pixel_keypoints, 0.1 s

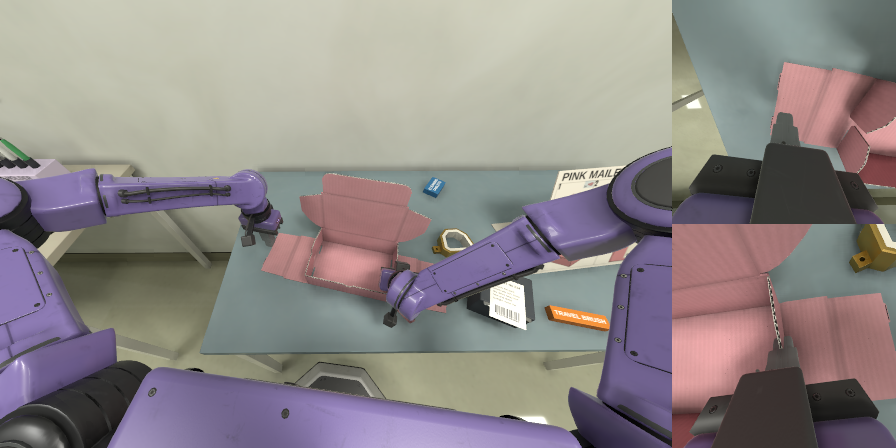R 167 142 643, 11 2 99, 98 14 -11, 2. L -194 49 661, 1 61 79, 98 16 -14, 0. Base. Camera 614, 0 -62 -79

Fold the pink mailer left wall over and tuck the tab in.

R564587509554573507558574508 L413488548429527541421525542 B500500500
